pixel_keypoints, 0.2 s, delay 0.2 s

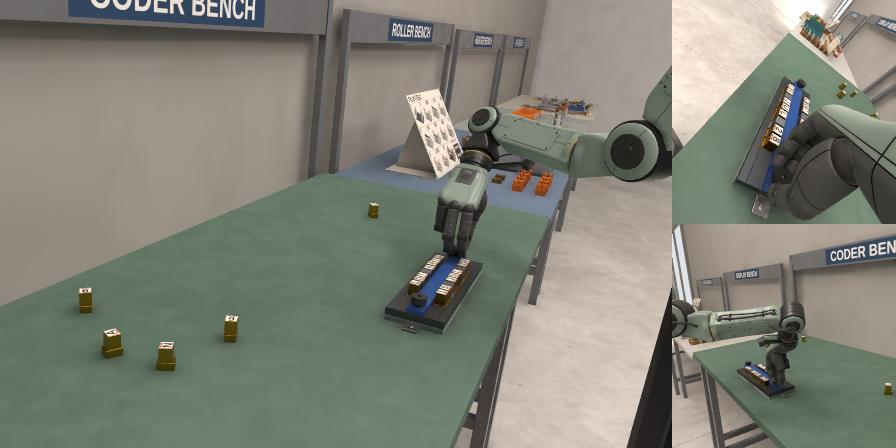R 252 46 1270, -10 95 31, -51 22 -83, 19, tips 20 38 148, 30 76 149, 8 77 150, -13 48 77. Base. Camera 1323, 9 -95 -31

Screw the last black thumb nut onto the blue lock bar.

R632448500628532491619533508t500511497i499495499m500493498r500500495 B500500500
